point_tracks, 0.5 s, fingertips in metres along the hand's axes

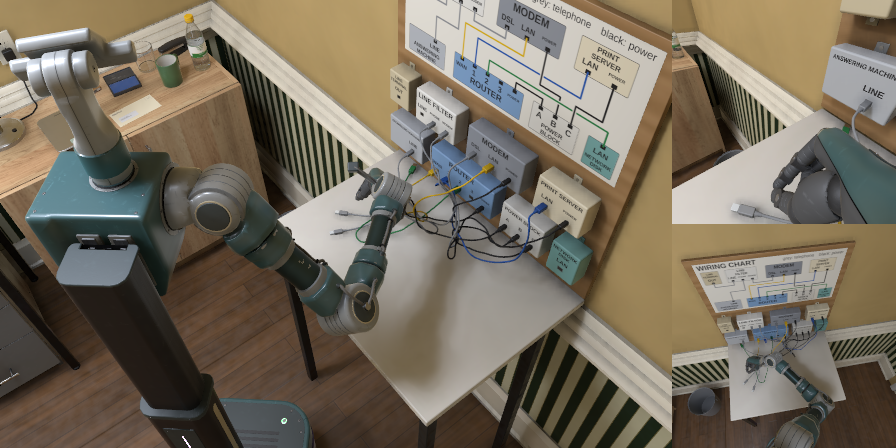R 62 -75 1594, -45 43 78, 34 -73 59, 0, tips 15 42 124, 17 54 126, 6 44 68, -10 41 60, -21 40 54. Base. Camera 1248, -8 -64 -76
0: (382.4, 171.6, 1.500)
1: (357.6, 196.9, 1.588)
2: (360.0, 191.5, 1.600)
3 thumb: (0.015, 0.042, 0.124)
4 index: (0.017, 0.054, 0.126)
5 middle: (0.006, 0.044, 0.068)
6 ring: (-0.010, 0.041, 0.060)
7 little: (-0.021, 0.040, 0.054)
base: (0.000, 0.000, 0.000)

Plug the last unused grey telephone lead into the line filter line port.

0: (377.7, 182.0, 1.525)
1: (352.4, 206.4, 1.610)
2: (354.5, 200.9, 1.622)
3 thumb: (0.015, 0.045, 0.123)
4 index: (0.017, 0.050, 0.124)
7 little: (-0.021, 0.040, 0.055)
